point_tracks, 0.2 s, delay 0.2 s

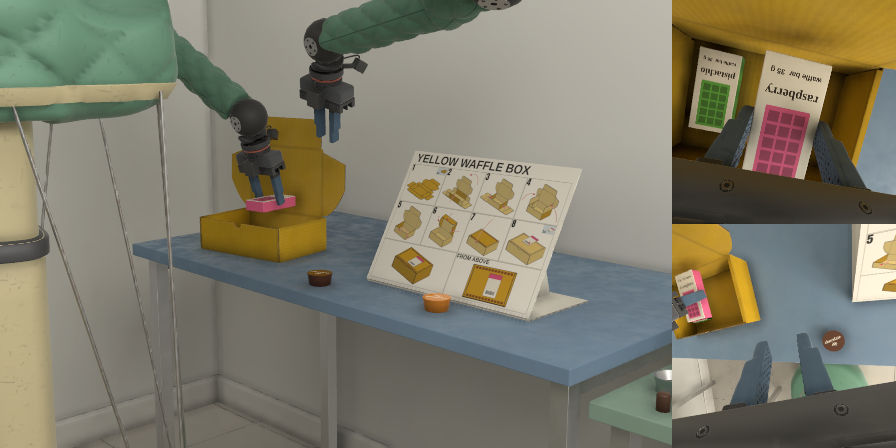R -18 -190 2014, 1 83 56, 76 36 -55, 26. L -160 -62 2315, 20 89 41, 78 11 -62, 57. Base. Camera 509, -1 -98 -19
0: (325.7, 80.4, 1.946)
1: (318.4, 129.1, 2.027)
2: (334.8, 135.9, 2.001)
10: (256.9, 151.5, 2.265)
11: (280.6, 198.7, 2.291)
12: (257.1, 195.8, 2.339)
base: (0.000, 0.000, 0.000)

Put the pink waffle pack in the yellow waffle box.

0: (326.5, 80.8, 1.946)
1: (319.2, 129.5, 2.027)
2: (335.6, 136.3, 2.002)
10: (252.8, 184.7, 2.296)
11: (275.8, 230.9, 2.322)
12: (253.4, 227.5, 2.368)
base: (0.000, 0.000, 0.001)
